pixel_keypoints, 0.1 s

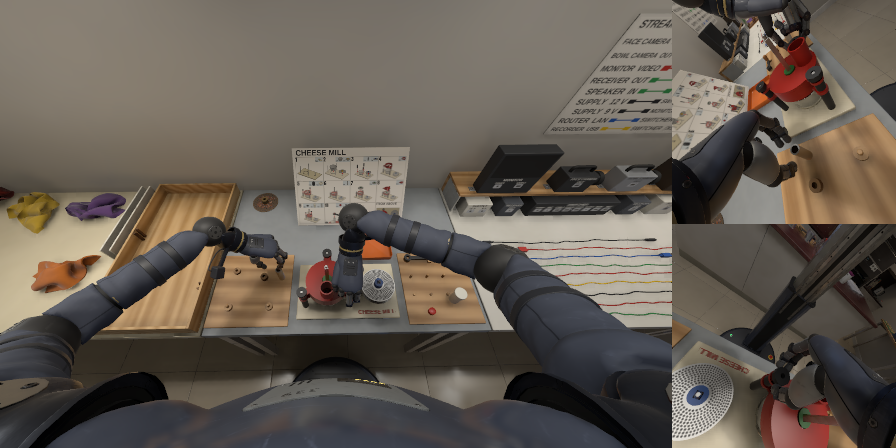R 46 185 648, -1 58 82, -9 81 -58, 26, tips 15 27 124, 24 67 126, 7 67 125, -10 40 66, -21 40 59. L -202 128 724, 0 58 81, -98 15 -11, 29, tips 15 -24 124, 24 -69 125, 7 -69 125, -10 -40 66, -21 -39 60. Base. Head 0 54. Camera 1625, 0 -58 -81

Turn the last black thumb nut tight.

R519571499515590492516604506t500508498i499496498m500496498r500500498l500500498 L425531500426561499445557500t500500500i500500500m500500500r500500501l501500500 B500500500
